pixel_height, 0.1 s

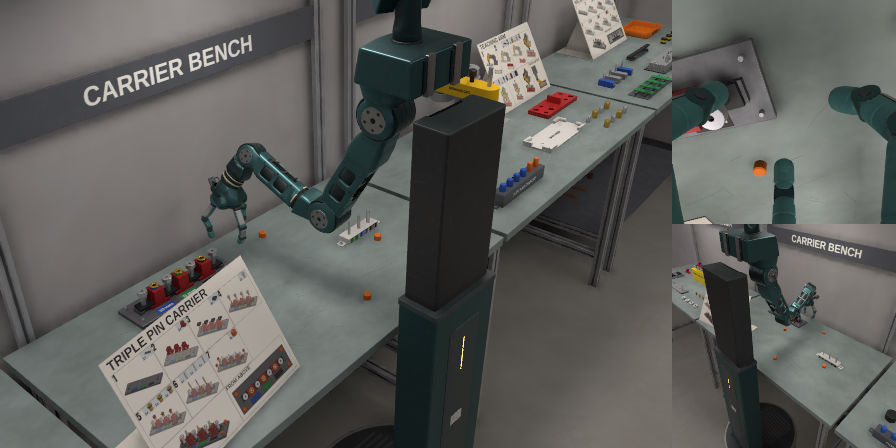R -302 1073 1730, 0 100 0, 99 0 11, 82, tips 0 -56 153, 41 23 153, -40 23 153. Base. Camera 1174, -1 52 85, 100 1 0

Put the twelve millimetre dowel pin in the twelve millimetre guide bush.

R250224102500509500480t500509500i489494500m511494500 B500500500
